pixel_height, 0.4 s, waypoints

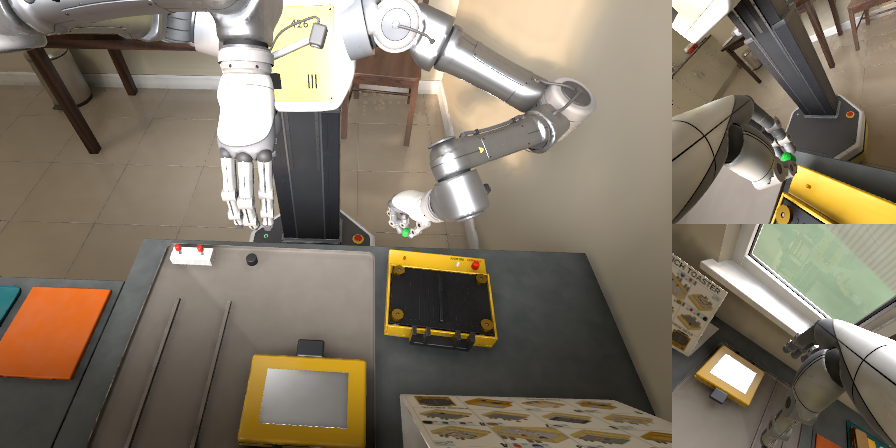R -95 393 393, 0 100 0, -4 0 -100, 104, tips 9 -10 133, 25 112 135, 7 113 135, -11 113 131. L 160 713 574, 0 100 0, 65 0 -76, 8, tips 17 -38 134, 26 -62 135, 6 -63 135, -11 -46 60. Base. Camera 836, 0 77 64, 100 0 0

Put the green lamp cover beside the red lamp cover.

R267186442500500500500 L449245110501500499492t500490497i499506498m501505498r500501501 B500500500
